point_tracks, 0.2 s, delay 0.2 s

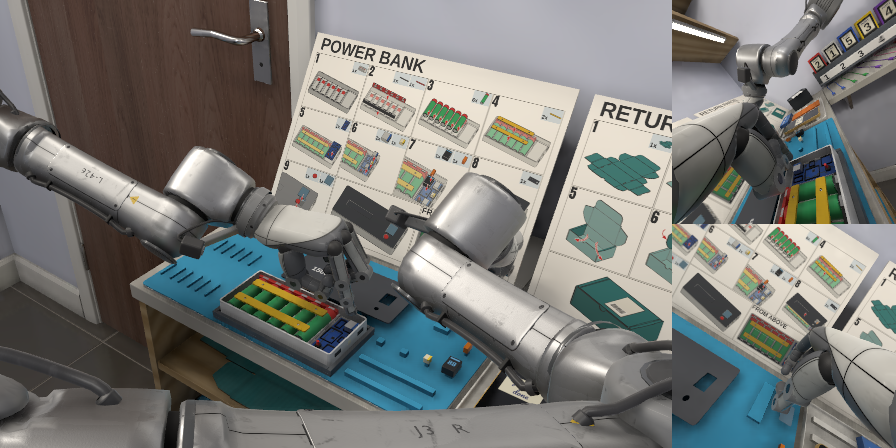R 170 83 908, -6 75 66, 53 -54 66, 4, tips 17 36 122, 19 65 124, 7 47 80, -11 43 71. L 16 99 868, 47 83 31, -81 26 53, 0, tips 22 -47 87, 19 -51 134, 6 -47 80, -11 -43 72. Base. Camera 604, 0 -85 -53
0: (486.1, 217.8, 0.829)
1: (463.7, 293.6, 0.901)
2: (471.1, 282.6, 0.916)
3: (0.017, 0.036, 0.122)
4: (0.019, 0.065, 0.124)
5: (0.007, 0.047, 0.080)
6: (-0.011, 0.043, 0.071)
10: (300.7, 222.8, 0.832)
11: (341.5, 305.4, 0.874)
12: (354.8, 302.2, 0.863)
13: (0.022, -0.047, 0.087)
14: (0.019, -0.051, 0.134)
15: (0.006, -0.047, 0.080)
16: (-0.011, -0.043, 0.072)
base: (0.000, 0.000, 0.000)

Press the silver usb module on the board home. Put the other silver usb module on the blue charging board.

0: (496.5, 226.6, 0.841)
1: (474.4, 301.1, 0.912)
2: (481.5, 289.9, 0.928)
3: (0.017, 0.036, 0.123)
10: (300.7, 223.7, 0.832)
11: (341.5, 306.2, 0.874)
12: (354.8, 303.0, 0.863)
14: (0.018, -0.052, 0.135)
16: (-0.011, -0.043, 0.071)
base: (0.000, 0.000, -0.001)
